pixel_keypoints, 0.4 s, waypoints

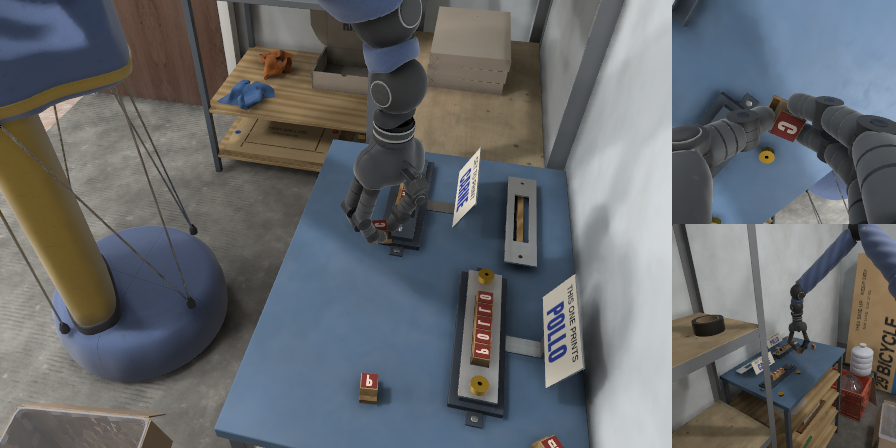R 78 2 920, -2 71 70, -91 28 -31, 14, tips 0 -19 176, 15 12 176, -15 22 178. Base. Camera 761, -1 -71 -70

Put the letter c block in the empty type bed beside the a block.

R575371564571452556560454564t500510496i500497499m500488496 B500500500
